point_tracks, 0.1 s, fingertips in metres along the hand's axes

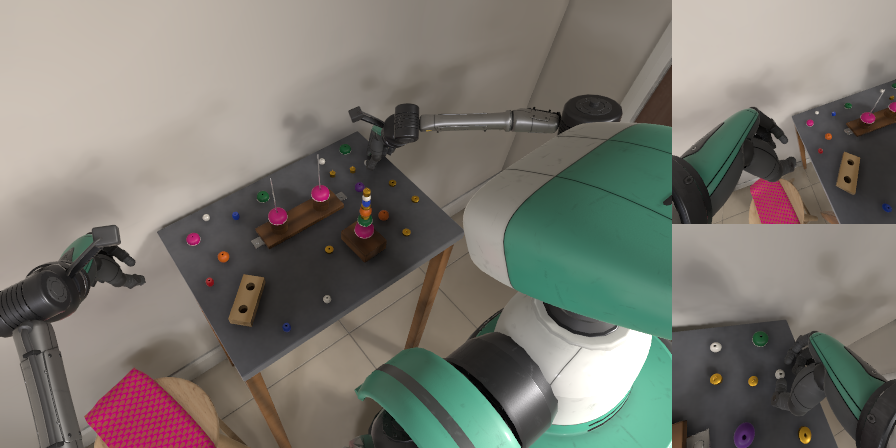R 79 -155 1144, -29 65 70, 7 -72 69, 13, tips 17 27 107, 17 67 108, 6 43 74, -10 41 66, -21 39 60. L -315 71 721, 34 33 88, 59 66 -47, 13, tips 15 -27 124, 15 -66 125, 6 -44 74, -10 -40 66, -22 -39 59. Base. Camera 841, -1 -59 -81
0: (385.2, 120.9, 1.060)
1: (367.1, 164.4, 1.133)
2: (367.5, 155.9, 1.156)
3 thumb: (0.017, 0.027, 0.107)
4 index: (0.017, 0.067, 0.108)
5 middle: (0.006, 0.043, 0.074)
6 ring: (-0.010, 0.041, 0.066)
7 little: (-0.021, 0.039, 0.060)
10: (65.3, 246.9, 0.615)
11: (135.5, 276.4, 0.713)
12: (127.4, 261.4, 0.729)
13 thumb: (0.015, -0.027, 0.124)
14 index: (0.015, -0.066, 0.125)
15 middle: (0.006, -0.044, 0.074)
16 ring: (-0.010, -0.040, 0.066)
17 little: (-0.022, -0.039, 0.059)
base: (0.000, 0.000, 0.000)

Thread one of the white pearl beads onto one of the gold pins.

0: (383.4, 124.6, 1.067)
1: (365.6, 166.7, 1.142)
2: (365.9, 160.0, 1.160)
3 thumb: (0.017, 0.032, 0.107)
4 index: (0.017, 0.062, 0.108)
6 ring: (-0.010, 0.041, 0.065)
10: (65.2, 246.8, 0.615)
11: (135.5, 276.4, 0.713)
12: (127.5, 261.4, 0.729)
14 index: (0.015, -0.066, 0.126)
17 little: (-0.021, -0.040, 0.059)
